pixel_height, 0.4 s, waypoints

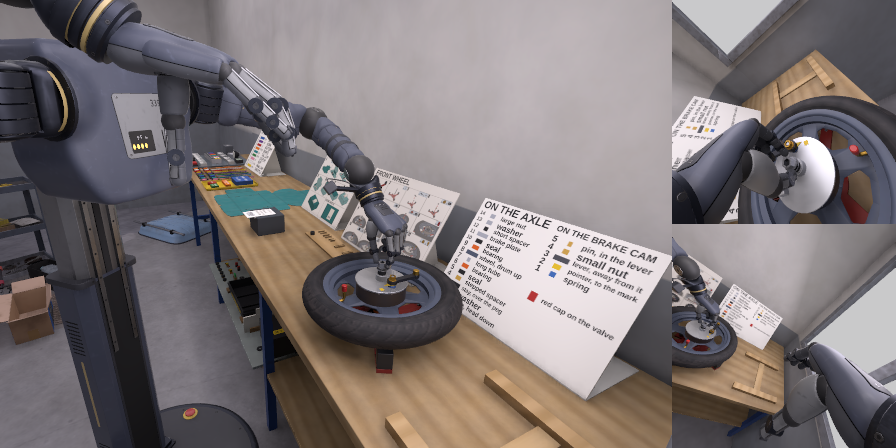R -108 64 381, 25 97 7, 93 -26 27, 96, tips 15 -11 124, 21 103 125, 4 105 126, -13 105 122, -28 103 103. L 114 360 760, 2 100 -3, -60 4 80, 12, tips 15 -28 124, 16 -66 126, 6 -44 74, -10 -40 66, -21 -39 59. Base. Camera 523, 1 34 94, 100 -2 0

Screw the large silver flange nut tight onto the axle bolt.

R231157459t500500500i500502500m501500500r500501500l500500500 L382260163501417500501i500500500m500501500r500500500l500500500 B500500500
